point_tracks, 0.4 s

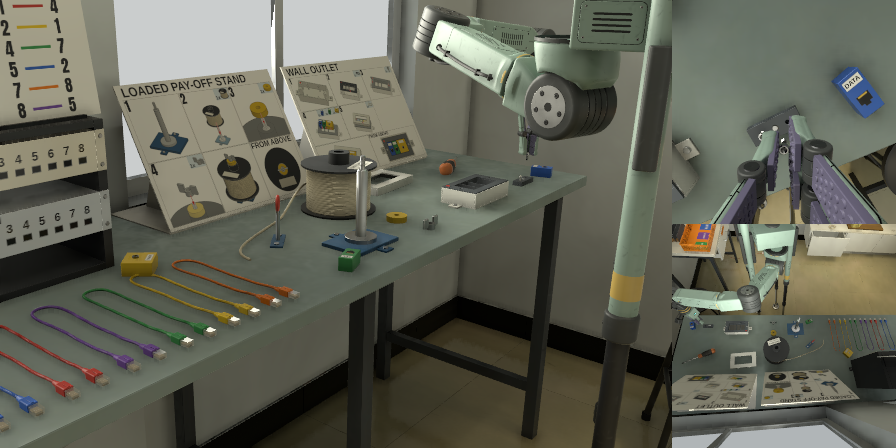R 459 -185 1820, -2 95 31, 91 -11 40, 8. Base. Camera 464, 1 -95 -31
0: (530.5, 96.4, 1.782)
1: (521.0, 146.7, 1.814)
2: (530.3, 145.9, 1.825)
base: (0.000, 0.000, 0.000)

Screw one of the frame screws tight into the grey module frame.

0: (514.3, 89.0, 1.727)
1: (508.7, 141.4, 1.756)
2: (510.7, 139.9, 1.773)
